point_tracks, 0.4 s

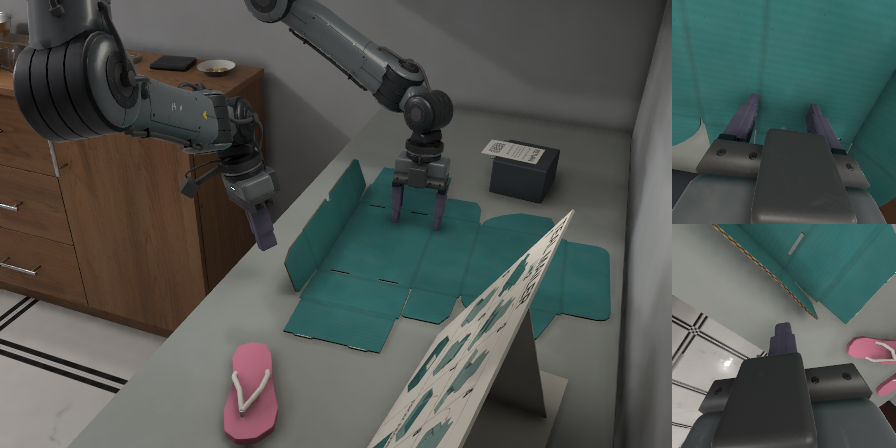R -115 27 1098, 23 87 44, 50 28 -82, 0. L 154 -10 1272, -5 91 40, -94 -18 28, 70. Base. Camera 670, 0 -85 -52
0: (244.0, 173.8, 1.045)
1: (262.8, 237.7, 1.106)
2: (267.8, 241.3, 1.089)
10: (422.3, 157.6, 1.223)
11: (393.0, 213.5, 1.284)
12: (438.9, 221.6, 1.259)
base: (0.000, 0.000, 0.000)

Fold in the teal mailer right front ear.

0: (270.7, 199.7, 1.036)
1: (287.9, 261.8, 1.099)
2: (291.0, 267.2, 1.082)
10: (417.3, 163.9, 1.236)
11: (386.9, 218.2, 1.297)
12: (432.4, 227.3, 1.273)
